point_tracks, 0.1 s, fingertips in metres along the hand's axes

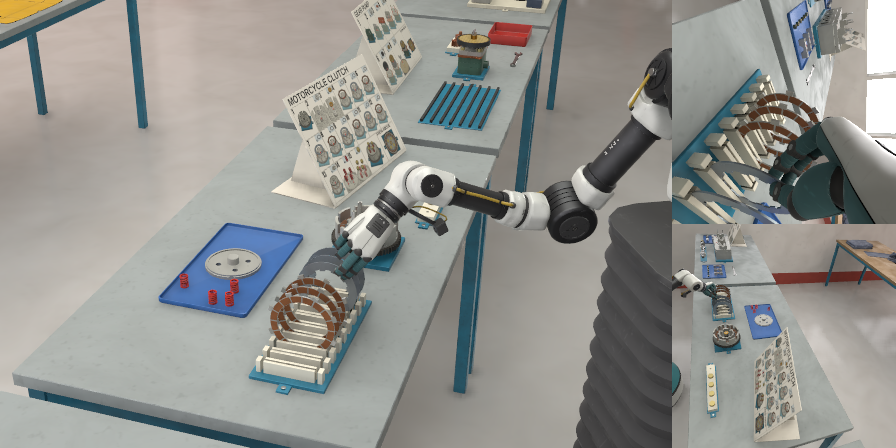R 15 91 1815, -59 61 53, -30 44 -84, 0, tips 15 41 124, 23 52 125, 6 52 125, -10 41 57, -22 41 52. Base. Camera 1054, 1 -88 -47
0: (380.1, 232.4, 1.751)
1: (344.0, 267.1, 1.823)
2: (341.0, 272.0, 1.806)
3 thumb: (0.015, 0.041, 0.124)
4 index: (0.023, 0.052, 0.125)
5 middle: (0.006, 0.052, 0.125)
6 ring: (-0.010, 0.041, 0.057)
7 little: (-0.022, 0.041, 0.052)
base: (0.000, 0.000, 0.000)

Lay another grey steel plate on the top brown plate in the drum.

0: (380.6, 214.5, 1.732)
1: (344.2, 249.6, 1.805)
2: (341.1, 254.7, 1.788)
3 thumb: (0.017, 0.059, 0.116)
4 index: (0.021, 0.041, 0.121)
5 middle: (0.005, 0.044, 0.120)
6 ring: (-0.011, 0.042, 0.057)
7 little: (-0.021, 0.041, 0.052)
